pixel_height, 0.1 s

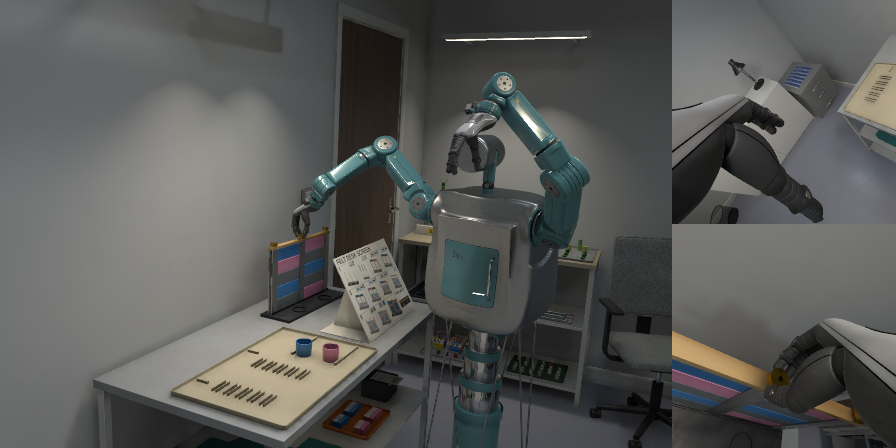R -116 469 2252, 0 100 -1, -68 1 73, 19, tips 16 31 124, 21 65 125, 4 65 125. L 325 125 1482, 0 100 0, 71 0 70, 96, tips 15 12 123, 21 -106 124, 4 -106 125. Base. Camera 750, 1 18 98, 100 -4 0

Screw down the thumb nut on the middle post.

R300233282500553500485t500514496i499491497m500493497 L464167624 B500500500
